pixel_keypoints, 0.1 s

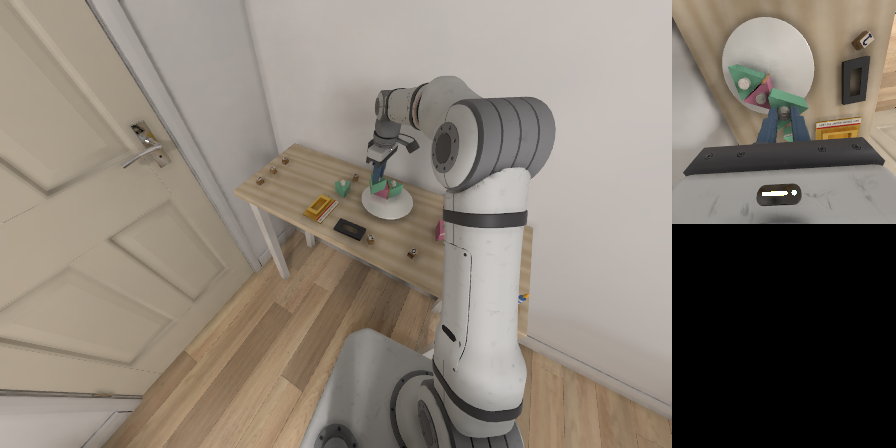R 140 -161 743, 0 62 78, -60 63 -50, 18. Base. Camera 1408, 0 -63 -78

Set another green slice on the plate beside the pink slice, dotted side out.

R547382508544426504539433510 B500500500
